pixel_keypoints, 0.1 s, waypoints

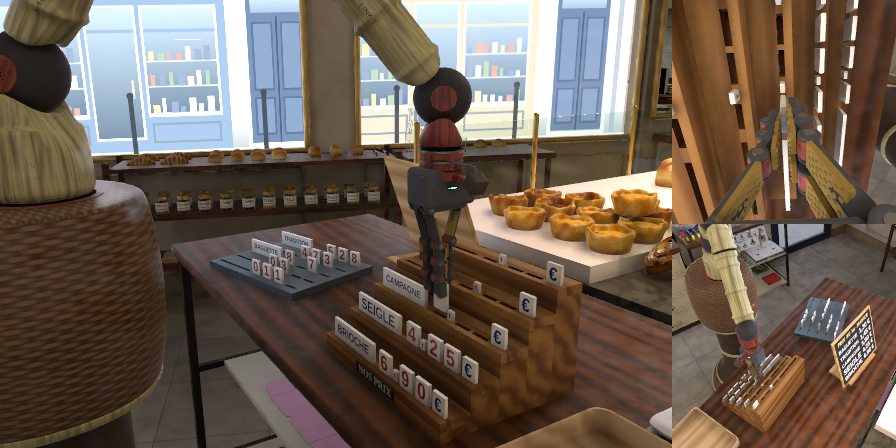R 160 88 896, 4 97 25, -88 15 -45, 5. Base. Camera 473, -2 -97 -25

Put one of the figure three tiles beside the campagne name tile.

R603471502608582501598586503 B501500500
